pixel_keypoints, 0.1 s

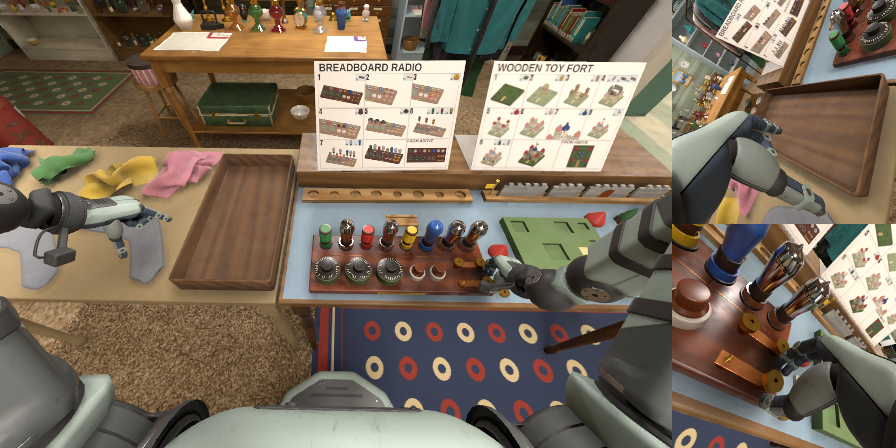R 376 139 626, -1 60 80, 30 -76 57, 34, tips 12 16 104, 20 62 105, 5 63 105, -8 34 55. L -376 22 505, 0 59 81, -52 69 -51, 61, tips 12 11 103, 13 -89 104, 5 -36 62, -9 -34 55. Base. Camera 1397, 1 -59 -80

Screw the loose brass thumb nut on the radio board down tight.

R679547500655598500646567502t500499500i500500500m500500500r500500499 L266453500290539497329493503t500500500i500499500m500500500r500500500 B500500500
